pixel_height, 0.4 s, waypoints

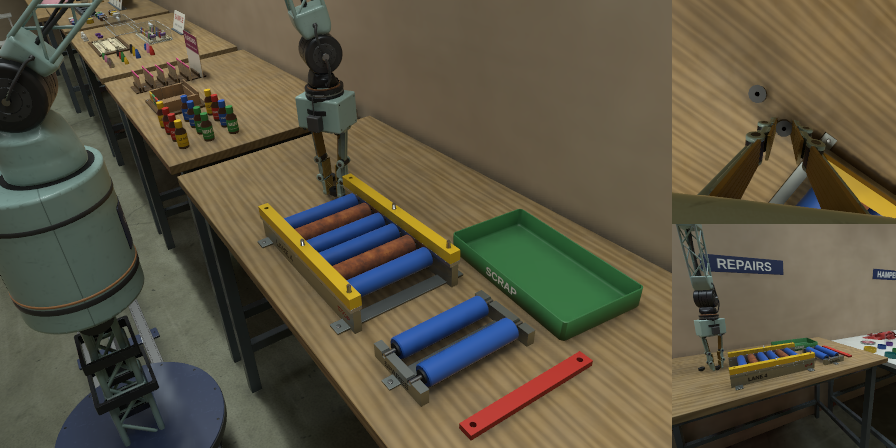R -70 686 1263, 0 100 0, 84 0 -54, 28. Base. Camera 715, -5 54 84, 100 10 0

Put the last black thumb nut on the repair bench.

R334184029500500500514 B500500500
